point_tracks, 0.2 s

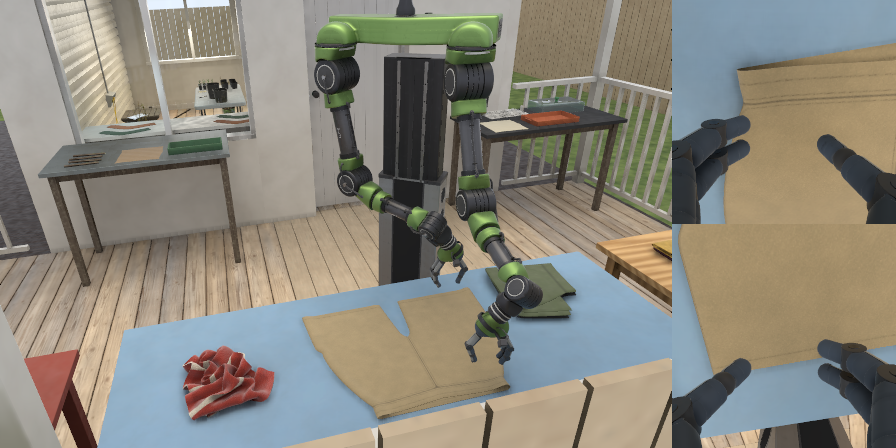R 397 201 1716, 2 90 43, -99 8 -12, 57, tips 0 -37 145, 12 37 146, -12 37 146. L 433 381 1383, 3 89 46, -100 3 2, 57, tips 0 38 145, 12 -37 146, -12 -37 146. Base. Camera 1857, -4 -89 -45
0: (449.6, 250.0, 1.665)
1: (457.4, 278.6, 1.721)
2: (436.5, 280.7, 1.712)
3: (0.000, -0.037, 0.145)
4: (0.012, 0.037, 0.146)
5: (-0.012, 0.037, 0.146)
10: (491.2, 322.9, 1.328)
11: (472.8, 356.6, 1.383)
12: (500.1, 355.9, 1.382)
13: (0.000, 0.038, 0.145)
14: (0.012, -0.037, 0.146)
15: (-0.012, -0.037, 0.146)
base: (0.000, 0.000, 0.000)

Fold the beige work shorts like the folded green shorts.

0: (460.4, 254.6, 1.676)
1: (467.9, 282.4, 1.734)
2: (447.3, 284.8, 1.725)
4: (0.012, 0.036, 0.146)
5: (-0.012, 0.036, 0.146)
10: (494.8, 330.0, 1.324)
11: (476.3, 363.6, 1.379)
12: (503.2, 362.7, 1.379)
14: (0.012, -0.036, 0.146)
15: (-0.012, -0.036, 0.146)
